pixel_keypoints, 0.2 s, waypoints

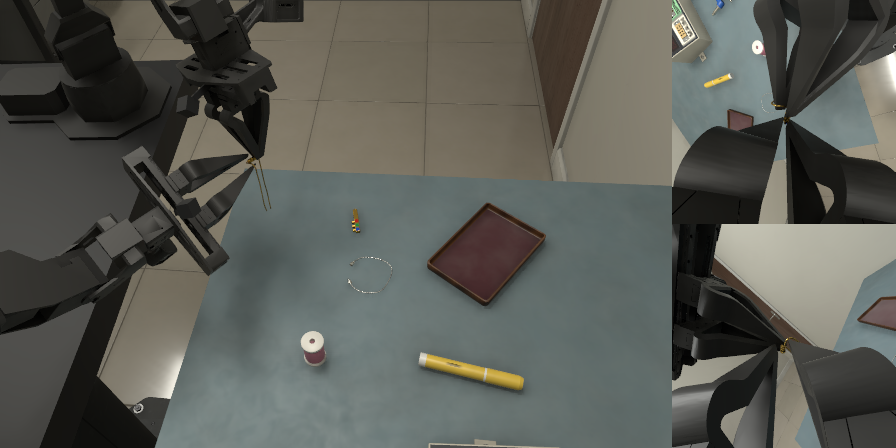R -105 -64 612, 73 -58 36, 61 79 1, 12. L -89 -88 615, 32 74 60, -60 -33 73, 4. Camera 633, -7 -64 -77

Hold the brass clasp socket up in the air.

R316505500397395500416432500 L373237500417381497425386503
